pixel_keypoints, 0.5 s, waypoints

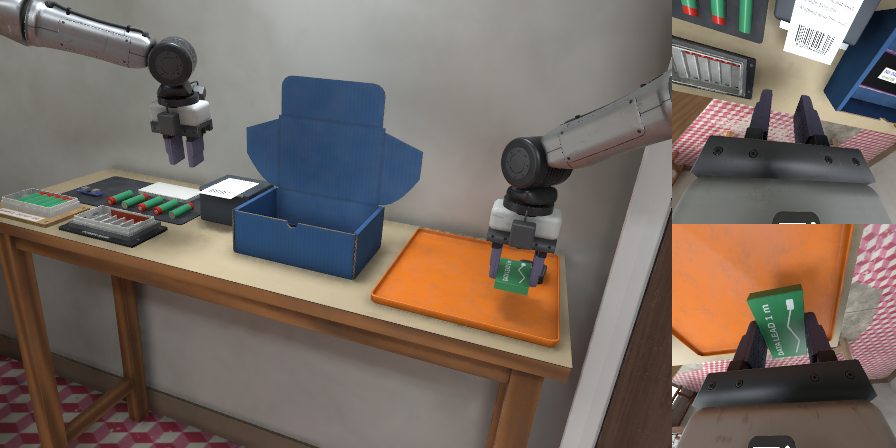R 275 72 775, -5 93 37, 92 19 -33, 47. L -280 -126 939, -1 88 48, 96 15 -25, 30. Base. Camera 1228, 5 -93 -37

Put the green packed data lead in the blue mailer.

R579382579553482572589493577 L342303500 B500500500
